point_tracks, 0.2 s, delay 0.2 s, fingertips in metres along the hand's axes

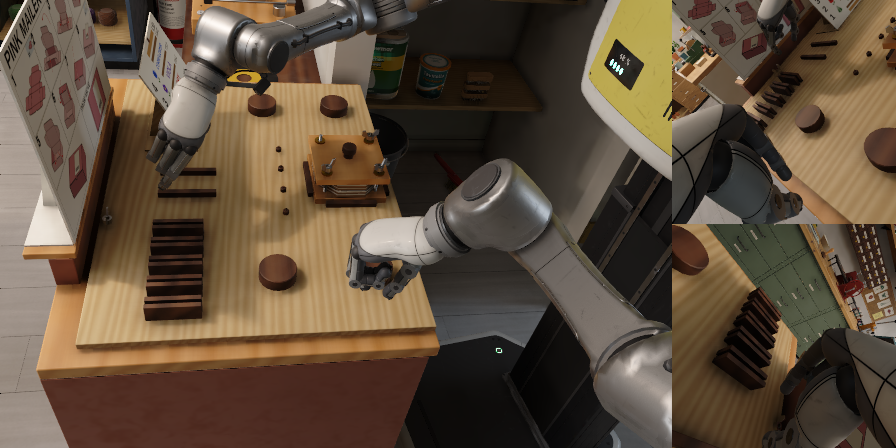R -268 -85 964, -52 62 59, -7 65 -75, 27, tips 14 21 134, 17 81 135, 6 47 80, -11 44 71. L 56 83 807, -11 72 69, 95 28 -14, 6, tips 16 -34 135, 17 -67 136, 7 -47 80, -11 -44 71. Base. Camera 735, 11 -72 -69
0: (197.1, 116.1, 0.893)
1: (172.7, 162.0, 0.981)
2: (164.7, 178.9, 0.946)
3 thumb: (0.014, 0.021, 0.134)
4 index: (0.017, 0.081, 0.135)
5 middle: (0.006, 0.047, 0.080)
6 ring: (-0.011, 0.044, 0.071)
10: (392.4, 220.5, 0.724)
11: (385.8, 287.4, 0.805)
12: (367.1, 281.6, 0.808)
13 thumb: (0.016, -0.034, 0.135)
14 index: (0.017, -0.067, 0.136)
15 middle: (0.007, -0.047, 0.080)
16 ring: (-0.011, -0.044, 0.071)
base: (0.000, 0.000, 0.000)

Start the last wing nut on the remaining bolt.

0: (156.1, 144.1, 0.899)
1: (121.6, 185.0, 0.973)
2: (118.3, 204.3, 0.940)
4 index: (0.016, 0.080, 0.135)
10: (392.2, 220.8, 0.724)
11: (385.7, 287.7, 0.805)
12: (366.8, 281.8, 0.808)
14 index: (0.016, -0.067, 0.135)
16 ring: (-0.011, -0.044, 0.070)
